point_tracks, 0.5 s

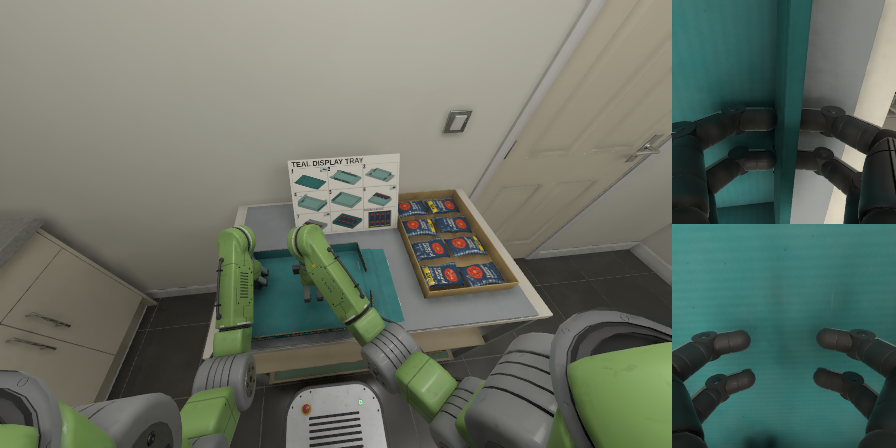R -72 206 742, 0 65 76, 10 76 -65, 48, tips 18 -32 131, 18 32 131, -18 32 131, -18 -33 131. L -296 210 775, -14 65 75, -98 0 -19, 6, tips 19 10 125, 18 -12 125, -18 -13 124, -18 9 126. Base. Camera 744, 0 -65 -76
0: (310.2, 267.2, 0.651)
1: (312.9, 275.9, 0.764)
2: (313.7, 295.2, 0.720)
3: (0.018, -0.032, 0.131)
4: (0.018, 0.032, 0.131)
5: (-0.018, 0.032, 0.131)
6: (-0.018, -0.033, 0.131)
10: (244.0, 266.3, 0.686)
11: (245.5, 284.0, 0.773)
12: (253.6, 283.6, 0.778)
13: (0.019, 0.010, 0.125)
14: (0.018, -0.012, 0.125)
15: (-0.018, -0.013, 0.124)
16: (-0.018, 0.009, 0.126)
base: (0.000, 0.000, 0.000)

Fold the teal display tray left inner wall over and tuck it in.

0: (309.5, 266.9, 0.652)
1: (312.3, 275.7, 0.765)
2: (313.1, 295.0, 0.721)
6: (-0.018, -0.032, 0.131)
10: (243.8, 266.1, 0.687)
11: (246.3, 283.8, 0.775)
12: (252.4, 283.5, 0.778)
13: (0.019, 0.004, 0.122)
14: (0.018, 0.001, 0.117)
15: (-0.018, 0.000, 0.118)
16: (-0.018, -0.007, 0.116)
